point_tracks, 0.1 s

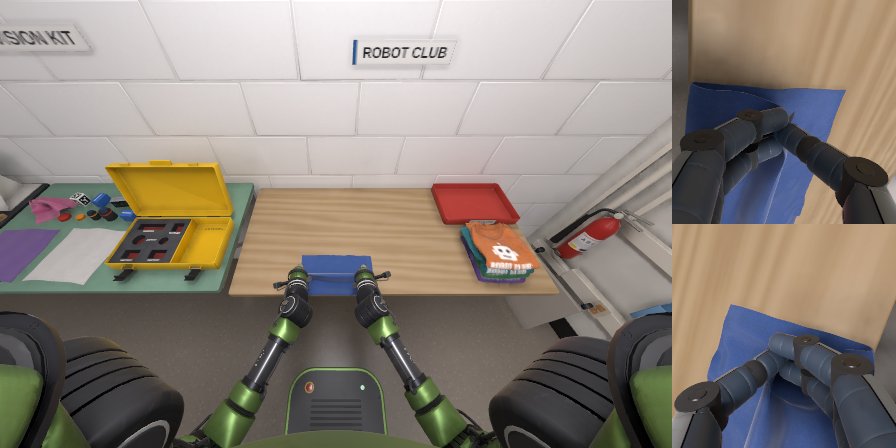R 129 199 862, 25 8 97, 39 90 -17, 0, tips 0 -7 145, 12 -2 146, -12 2 147. L -125 200 862, -1 11 99, -13 -99 10, 0, tips 0 4 144, 12 -5 146, -12 -8 146. Base. Head 0 52. Camera 856, 0 -61 -79
0: (364.7, 280.0, 0.746)
1: (367.4, 272.3, 0.864)
2: (369.5, 277.2, 0.860)
3: (0.000, -0.007, 0.145)
4: (0.012, -0.002, 0.146)
5: (-0.012, 0.002, 0.147)
10: (297.6, 279.4, 0.743)
11: (302.2, 272.3, 0.863)
12: (302.8, 277.6, 0.861)
13: (0.000, 0.004, 0.144)
14: (0.012, -0.005, 0.146)
15: (-0.012, -0.008, 0.146)
base: (0.000, 0.000, 0.000)
head: (0.001, 0.908)

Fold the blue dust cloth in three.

0: (365.5, 281.1, 0.731)
1: (368.1, 273.3, 0.848)
2: (370.3, 278.4, 0.845)
3: (0.000, 0.009, 0.136)
4: (0.012, -0.013, 0.140)
5: (-0.012, -0.013, 0.140)
10: (297.0, 280.1, 0.729)
11: (301.6, 272.8, 0.849)
12: (302.2, 278.2, 0.847)
13: (0.000, -0.012, 0.136)
14: (0.012, 0.006, 0.140)
15: (-0.012, 0.005, 0.140)
head: (0.001, 0.909)
